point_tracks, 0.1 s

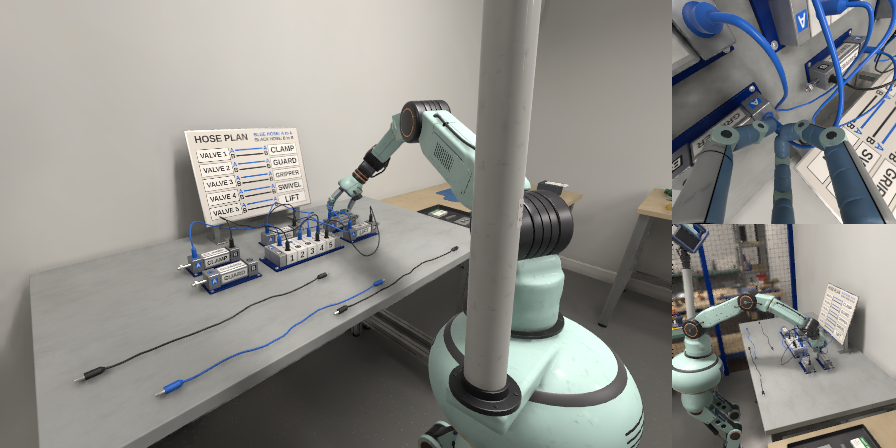R -20 -54 1219, -66 72 24, -74 -68 1, 5, tips 0 -19 147, 6 0 140, -7 2 142. Base. Camera 1321, 3 -93 -36
0: (351.2, 184.6, 1.191)
1: (332.2, 210.8, 1.219)
2: (327.2, 206.2, 1.219)
3: (0.000, -0.019, 0.147)
4: (0.006, 0.000, 0.140)
5: (-0.007, 0.002, 0.142)
base: (0.000, 0.000, 0.000)

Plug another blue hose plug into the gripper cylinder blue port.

0: (351.2, 188.2, 1.195)
1: (332.5, 214.4, 1.224)
2: (327.3, 209.7, 1.224)
3: (0.000, -0.018, 0.147)
4: (-0.009, -0.003, 0.130)
5: (0.006, -0.002, 0.133)
